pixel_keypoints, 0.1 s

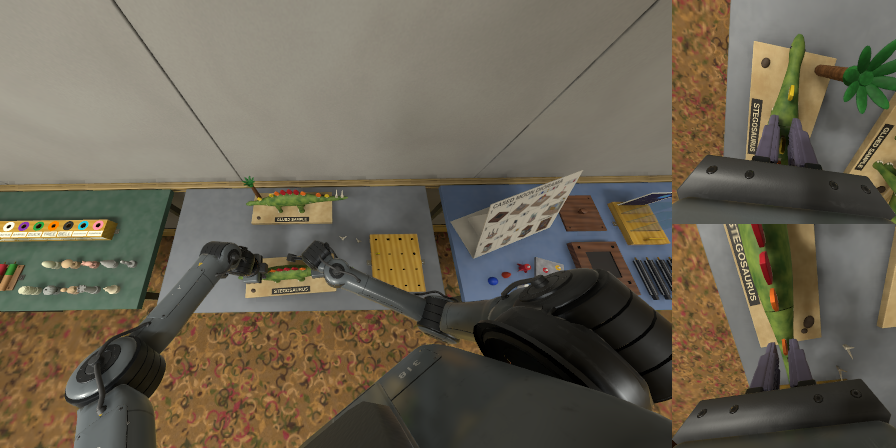R -60 166 843, -2 36 93, -7 -93 36, 17. L -284 189 860, 0 36 93, -7 -93 36, 17. Base. Camera 996, 0 -36 -93

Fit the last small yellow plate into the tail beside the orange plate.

R483552479485572479484552484 L416565507427564508425582503
